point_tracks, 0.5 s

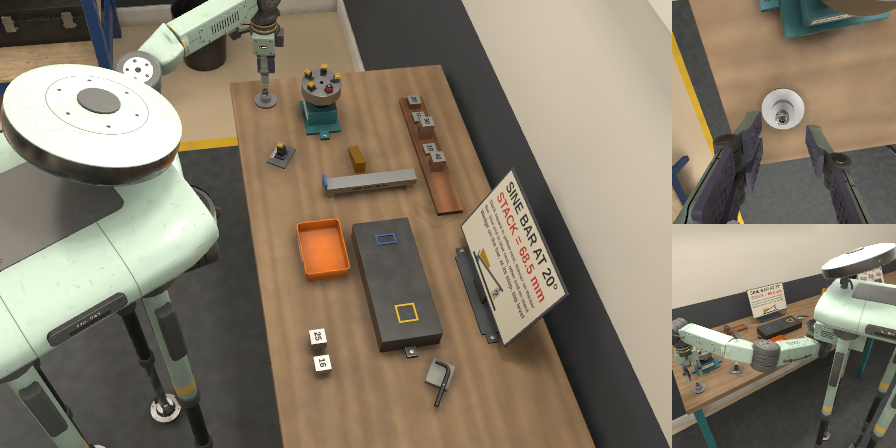R -180 -385 1784, -6 58 81, 0 81 -58, 40. Base. Camera 1329, 6 -58 -81
0: (263.3, 34.7, 1.686)
1: (265.2, 64.4, 1.801)
2: (263.9, 80.5, 1.766)
base: (0.000, 0.000, 0.000)

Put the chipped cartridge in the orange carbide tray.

0: (287.1, 11.5, 1.596)
1: (290.6, 47.0, 1.706)
2: (283.1, 58.0, 1.681)
